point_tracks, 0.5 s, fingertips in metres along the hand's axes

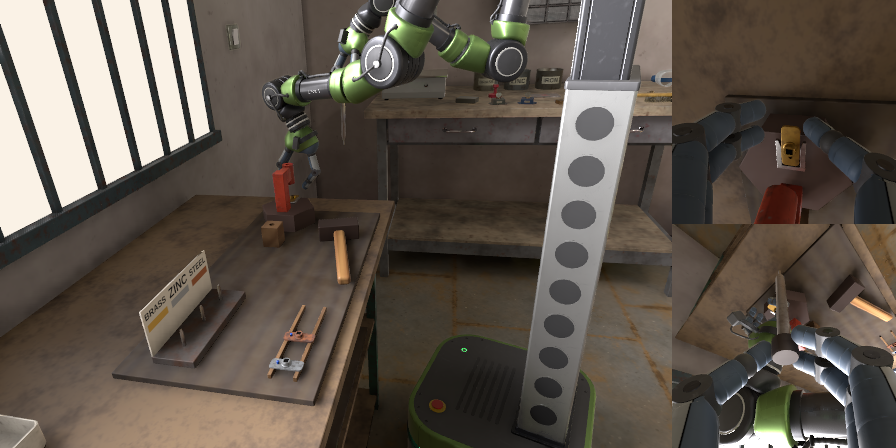R 17 -351 1179, -25 95 17, 59 29 -75, 13, tips 0 -16 145, 12 14 147, -12 13 146. L -106 -116 1241, -14 88 45, 93 28 -25, 31, tips 0 25 146, 12 -23 147, -12 -23 147. Base. Camera 1300, -6 -91 -42
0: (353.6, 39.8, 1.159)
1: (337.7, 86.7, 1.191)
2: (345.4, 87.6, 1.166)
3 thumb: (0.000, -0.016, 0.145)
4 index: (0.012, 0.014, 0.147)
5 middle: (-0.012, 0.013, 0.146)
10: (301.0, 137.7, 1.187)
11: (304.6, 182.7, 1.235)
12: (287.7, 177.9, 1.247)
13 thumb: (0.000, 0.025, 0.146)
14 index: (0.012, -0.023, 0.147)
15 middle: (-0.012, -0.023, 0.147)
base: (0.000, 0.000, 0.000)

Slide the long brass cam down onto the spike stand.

0: (353.5, 39.8, 1.159)
1: (339.1, 87.0, 1.186)
2: (343.8, 87.5, 1.171)
3 thumb: (0.000, -0.010, 0.143)
4 index: (0.012, 0.007, 0.144)
5 middle: (-0.012, 0.008, 0.144)
10: (292.7, 141.3, 1.196)
11: (303.2, 186.4, 1.228)
12: (286.4, 184.9, 1.245)
